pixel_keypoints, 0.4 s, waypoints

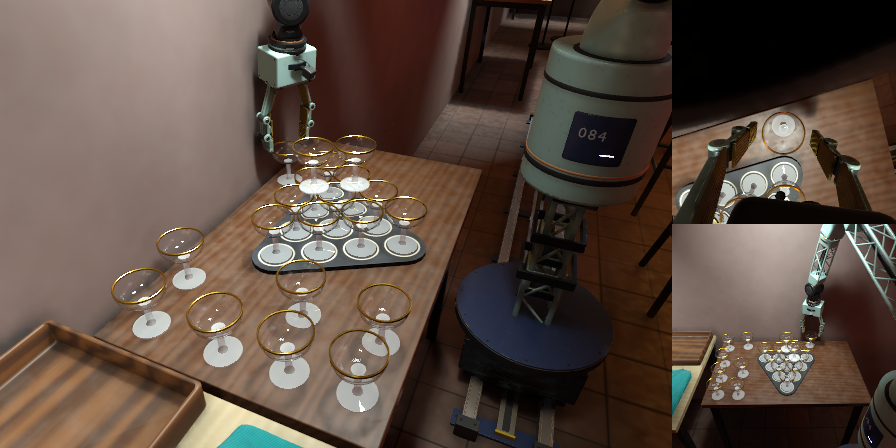R -133 -233 1238, -8 76 64, 75 -38 54, 106. Base. Camera 647, 0 -82 -57

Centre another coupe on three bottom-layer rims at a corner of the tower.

R451324515432395514469375514 B500500500
